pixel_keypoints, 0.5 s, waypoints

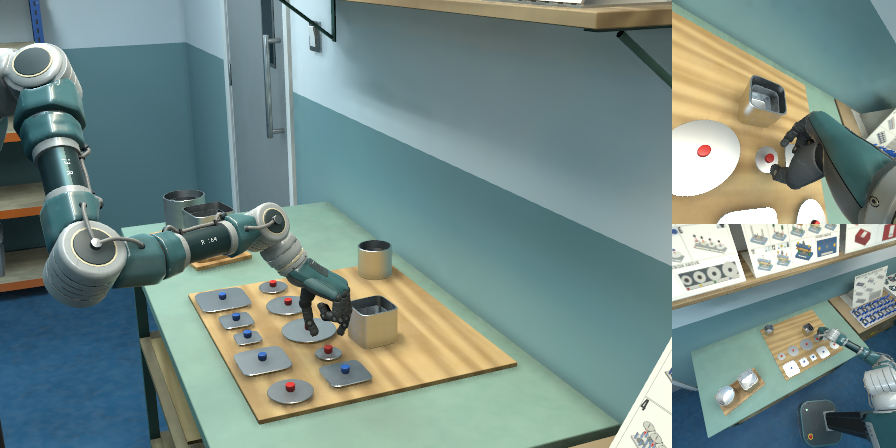R -14 184 1426, 2 95 31, 100 -2 -2, 18, tips 15 23 124, 15 70 126, 6 44 74, -10 40 66, -21 39 59. Base. Camera 1510, -2 -95 -32

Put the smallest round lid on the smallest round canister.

R489560500482655500501655500t500502500i500499500m500500500r500500500l500501500 B500500500
